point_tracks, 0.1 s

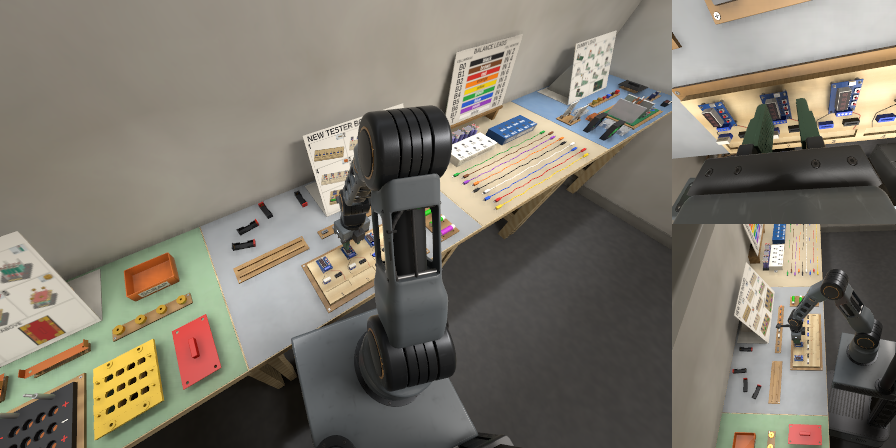R 46 53 809, -1 60 80, 86 -41 32, 31. Base. Head -19 53. Camera 746, 0 -61 -80
0: (351.6, 216.3, 0.714)
1: (342.7, 243.0, 0.801)
2: (356.0, 236.2, 0.817)
base: (0.000, 0.000, 0.000)
head: (-0.329, 0.921)

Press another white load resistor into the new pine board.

0: (349.5, 203.5, 0.743)
1: (341.2, 230.6, 0.831)
2: (354.0, 224.2, 0.847)
